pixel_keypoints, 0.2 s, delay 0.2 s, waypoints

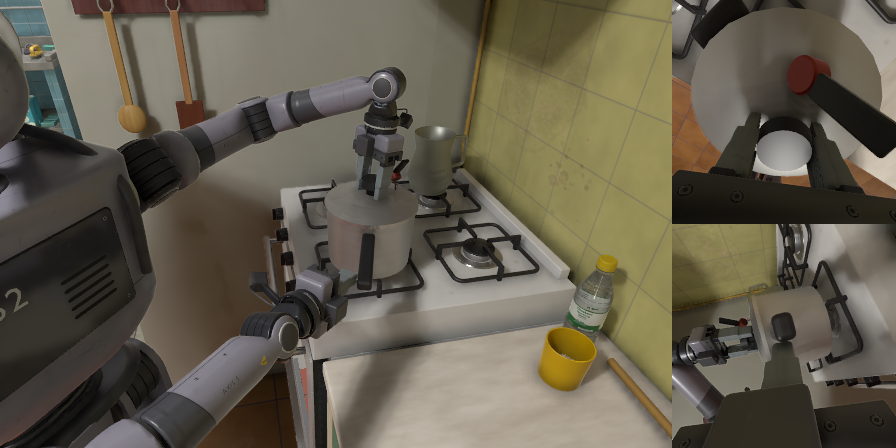R 18 91 763, 51 -27 82, -11 92 37, 0. L 73 -74 932, -10 88 46, 61 42 -67, 47. Camera 708, 1 -85 -53

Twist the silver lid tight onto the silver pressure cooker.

R474623500513572501512587501 L544376512539466516525448511
